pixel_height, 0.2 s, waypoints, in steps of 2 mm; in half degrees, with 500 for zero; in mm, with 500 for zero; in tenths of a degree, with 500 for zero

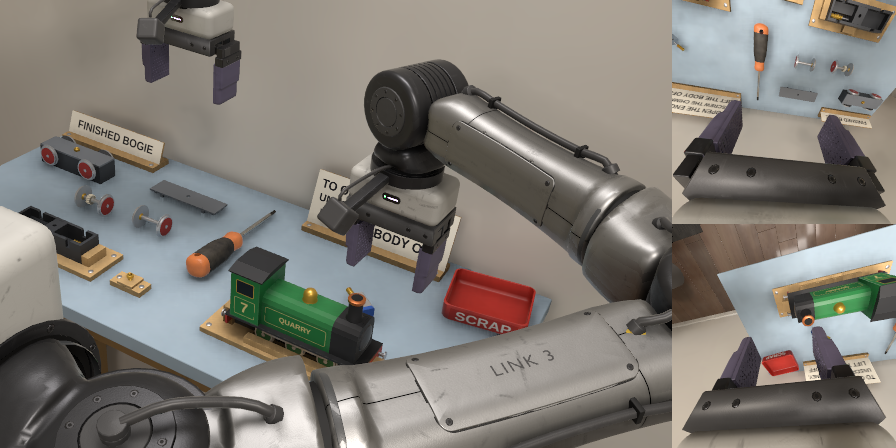R 102 466 676, 0 100 0, -86 0 51, 65. L -145 411 963, 0 100 0, -88 0 47, 94. Base. Camera 1499, 5 53 84, 100 -10 0

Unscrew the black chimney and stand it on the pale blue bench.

R367263506501502500471 L189079544
